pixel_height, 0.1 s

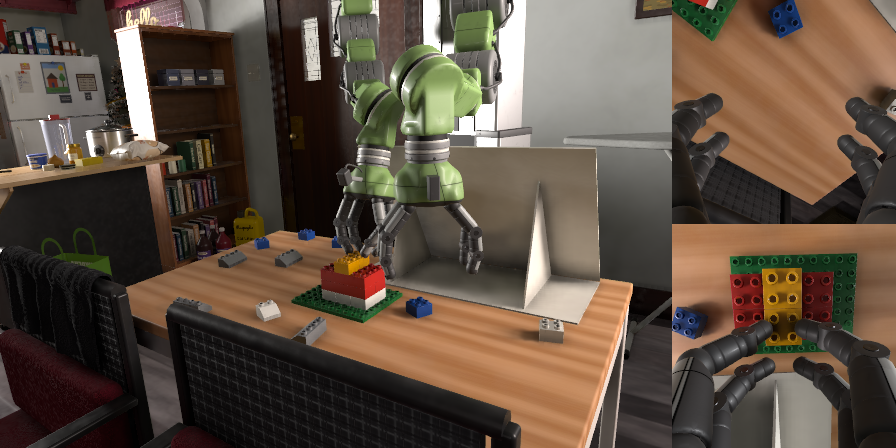R 33 266 831, -17 97 -19, -79 -2 61, 17, tips 18 -16 146, 18 17 147, -18 15 146, -18 -16 146. L 119 238 654, 0 100 1, 100 0 1, 100, tips 18 58 147, 18 -58 147, -18 -57 147, -18 58 146. Base. Camera 358, -2 25 97, 100 6 0

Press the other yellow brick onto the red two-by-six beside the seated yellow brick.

R362250086501500500483t500520491i500471485m500472486r500528486 L427262119500500500501t500500500i500499500m500500500r500500500 B500500500
